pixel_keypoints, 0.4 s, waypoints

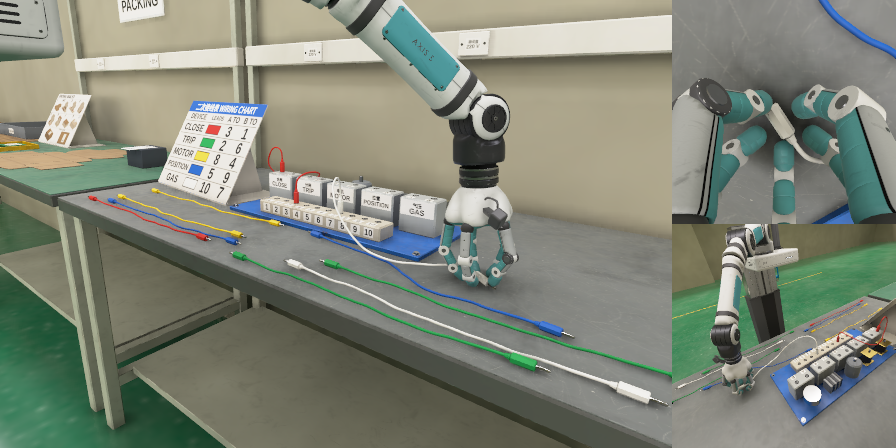R 238 82 729, 8 97 25, -55 -17 82, 34, tips 0 -29 146, 23 -8 146, 14 19 146, -13 18 147, -22 -7 146. Camera 302, 2 -96 -29

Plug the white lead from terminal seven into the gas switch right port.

R640470502651580506629569498t500499500i493502500m496495500r505494499l506501500
